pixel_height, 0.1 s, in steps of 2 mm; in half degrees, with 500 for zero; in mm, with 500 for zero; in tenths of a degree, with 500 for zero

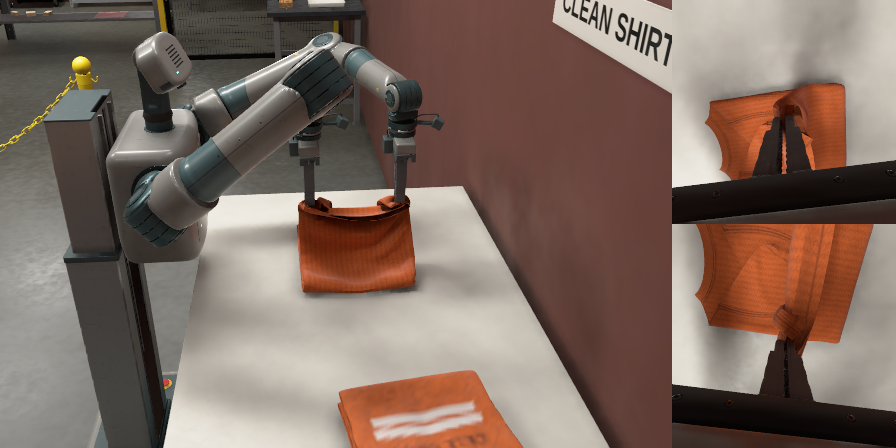R -71 749 1493, 0 100 0, 8 0 -100, 3. L 153 749 1510, 0 100 0, 8 0 -100, 6. Base. Camera 1733, 0 48 88, 100 1 0

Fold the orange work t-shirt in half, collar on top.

R308200485500500500499 L397196484500500500501 B500500500
